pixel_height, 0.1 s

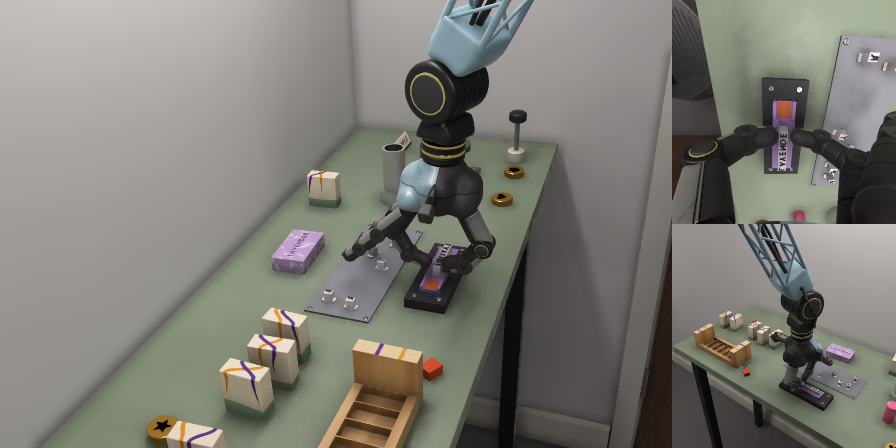R 111 571 898, -4 100 2, -92 -5 39, 14, tips 0 -20 157, 30 125 157, 0 18 160, -30 122 160. Camera 606, -3 48 88, 100 7 0

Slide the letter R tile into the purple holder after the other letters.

R435265036500500500501t500500500i500500500m500500500r500504497
